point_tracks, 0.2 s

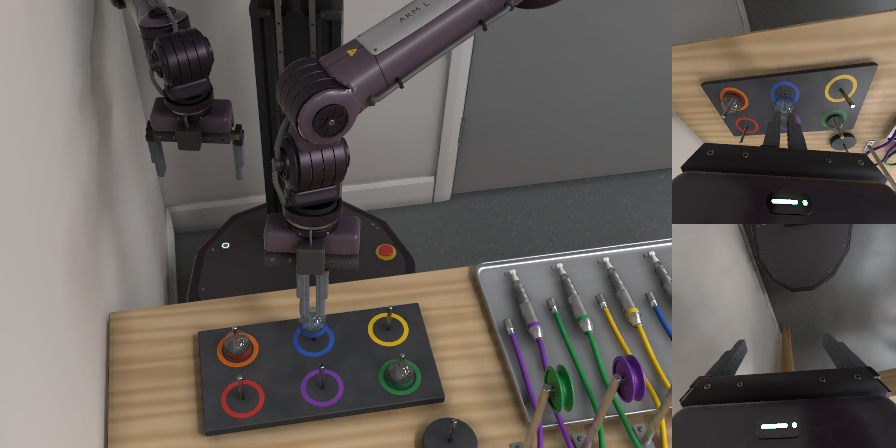R -207 -85 1304, 0 67 74, 100 4 -3, 110. L -29 101 1071, -2 84 54, 100 4 -3, 9. Camera 947, 0 -67 -74
0: (189.7, 106.6, 1.215)
1: (157.2, 165.9, 1.306)
2: (241.9, 169.1, 1.301)
10: (311.7, 223.0, 1.006)
11: (323.1, 304.1, 1.071)
12: (300.2, 303.1, 1.072)

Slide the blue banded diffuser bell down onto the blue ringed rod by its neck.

0: (189.7, 106.9, 1.215)
1: (157.1, 166.1, 1.305)
2: (241.8, 169.4, 1.301)
10: (312.7, 235.3, 1.023)
11: (323.1, 314.5, 1.087)
12: (302.0, 313.6, 1.088)
